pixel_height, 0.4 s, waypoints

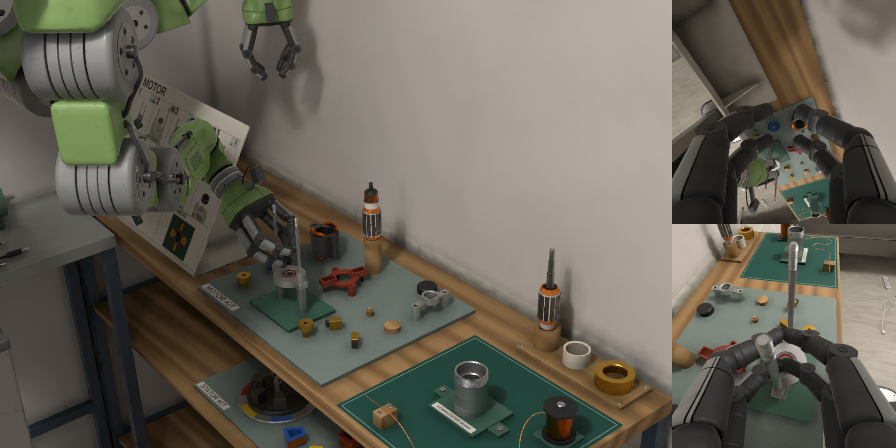R -121 810 1460, 61 59 -53, -66 0 -75, 0, tips 18 -7 146, 18 7 146, -18 6 146, -18 -7 146. L -149 590 1783, 0 100 0, 98 0 19, 21, tips 18 19 147, 18 -18 146, -18 -18 147, -18 18 147. Base. Camera 927, -2 46 89, 100 5 0

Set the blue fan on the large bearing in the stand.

R289254117491475488523t500488501i500513501m500514501r500488501 L270068338500500500500i500500500m500500499r500500500 B500500500
